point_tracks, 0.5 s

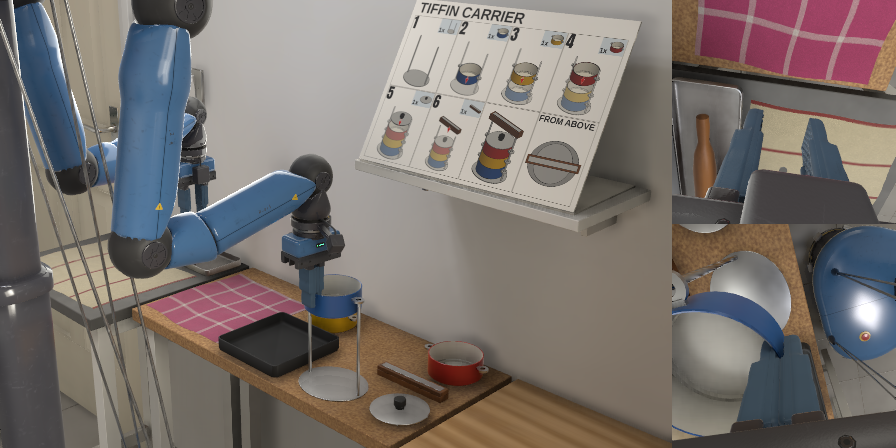R -43 130 1685, 0 94 33, -77 21 -60, 4. L -315 -25 2125, 0 94 33, -74 22 -64, 32. Base. Camera 876, 0 -94 -34
0: (310.1, 233.1, 1.645)
1: (315.9, 295.5, 1.692)
2: (305.3, 299.0, 1.677)
10: (190.2, 159.5, 2.085)
11: (182.9, 214.3, 2.109)
12: (202.5, 209.2, 2.142)
base: (0.000, 0.000, 0.000)

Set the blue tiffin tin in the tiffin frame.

0: (310.5, 276.9, 1.671)
1: (315.4, 337.2, 1.718)
2: (306.6, 340.5, 1.706)
10: (190.1, 159.5, 2.085)
11: (182.8, 214.3, 2.109)
12: (202.4, 209.2, 2.142)
